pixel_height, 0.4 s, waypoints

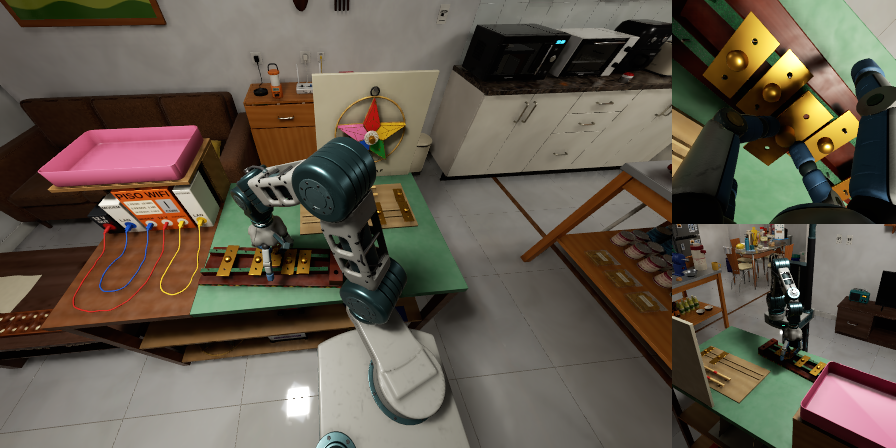R -200 627 413, 1 100 5, -100 0 1, 22, tips 0 -19 157, 98 0 156, 0 22 158, -97 0 156. Base. Camera 726, 0 77 64, 100 0 0

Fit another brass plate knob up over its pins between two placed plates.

R270253090500502500485t500513494i500500500m500480490r500500500 B500500500
